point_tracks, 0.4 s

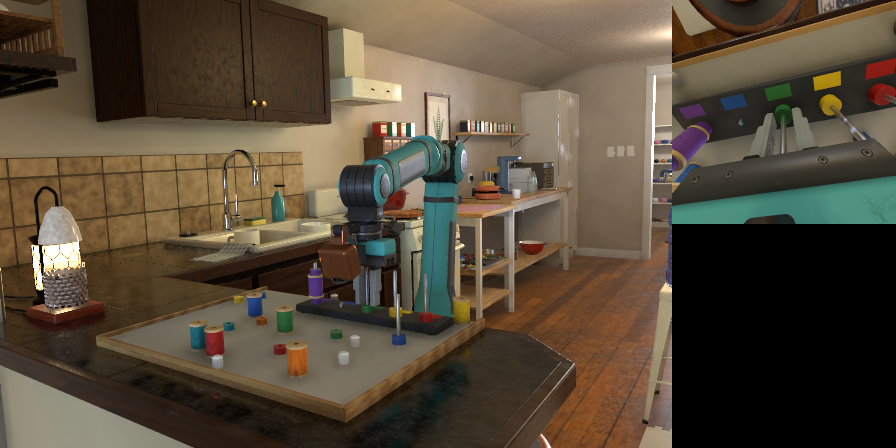R 63 148 1119, 4 99 12, 80 4 -59, 24. Camera 337, -4 -99 -12
0: (364.7, 237.9, 1.104)
1: (357.4, 296.2, 1.132)
2: (376.0, 298.8, 1.106)

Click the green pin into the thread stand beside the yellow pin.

0: (364.6, 231.0, 1.102)
1: (357.4, 289.6, 1.130)
2: (375.9, 292.1, 1.104)
